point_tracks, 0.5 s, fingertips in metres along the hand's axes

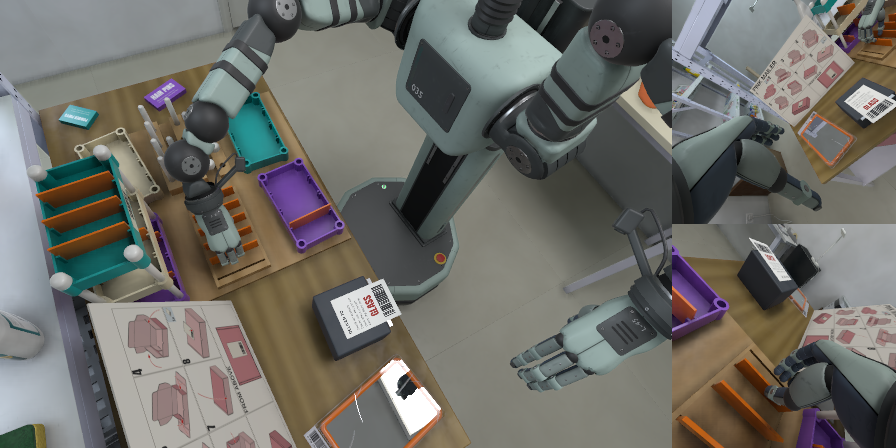R -204 46 749, -8 43 90, 46 82 -35, 16, tips 13 25 105, 17 53 105, 4 54 106, -10 54 102. L 262 147 463, -8 43 90, 84 -46 30, 81, tips 13 10 103, 18 -89 104, 3 -89 105, -11 -90 102. Base. Camera 1576, 8 -44 -90
0: (221.1, 219.9, 0.641)
1: (229.4, 238.7, 0.755)
2: (236.0, 253.8, 0.742)
3 thumb: (0.013, 0.025, 0.105)
4 index: (0.017, 0.053, 0.105)
5 middle: (0.004, 0.054, 0.106)
6 ring: (-0.010, 0.054, 0.102)
10: (622.3, 323.4, 0.356)
11: (574.3, 320.5, 0.478)
12: (519.3, 365.6, 0.448)
13 thumb: (0.013, 0.010, 0.103)
14 index: (0.018, -0.089, 0.104)
15 middle: (0.003, -0.089, 0.105)
16 ring: (-0.011, -0.090, 0.102)
base: (0.000, 0.000, 0.000)

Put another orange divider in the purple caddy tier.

0: (222.7, 226.0, 0.660)
1: (230.9, 244.0, 0.774)
2: (236.8, 257.5, 0.762)
3 thumb: (0.013, 0.027, 0.105)
4 index: (0.018, 0.054, 0.105)
5 middle: (0.004, 0.053, 0.105)
6 ring: (-0.010, 0.051, 0.102)
10: (622.0, 323.7, 0.356)
11: (574.2, 320.8, 0.478)
12: (519.2, 365.8, 0.449)
